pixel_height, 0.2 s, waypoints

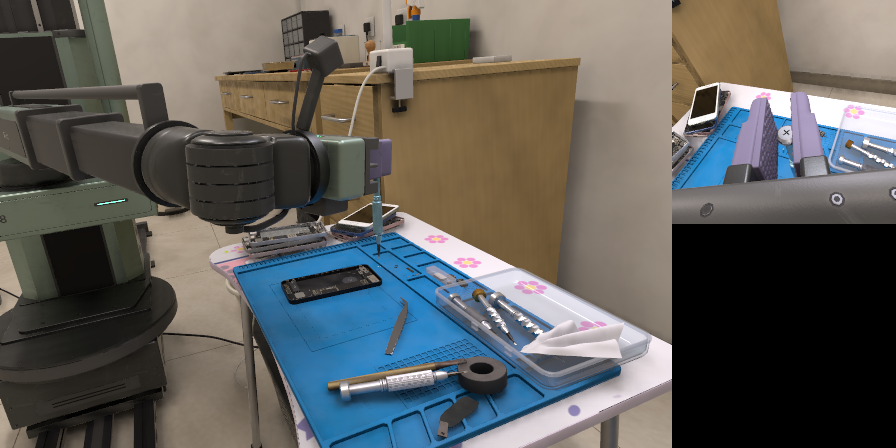R 34 97 494, 68 10 73, 73 -1 -68, 14. Camera 303, -2 33 94, 100 7 0

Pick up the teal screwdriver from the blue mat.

R373181177500500500486
